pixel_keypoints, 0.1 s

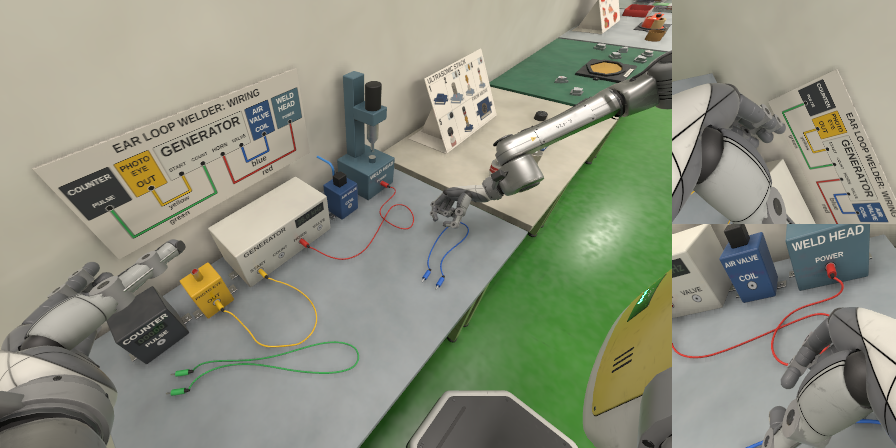R 296 -3 853, -51 85 16, -51 -44 74, 9, tips 17 32 122, 18 69 124, 7 47 80, -11 43 71. L -213 40 304, 13 -61 78, 86 -32 -40, 104, tips 9 10 133, 25 -112 135, 6 -113 135, -11 -113 131. Base. Camera 704, -7 -70 -71

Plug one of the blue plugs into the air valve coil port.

R623456484605517480596510477t500500500i500499500m500500500r500500500 L177738500 B500500500
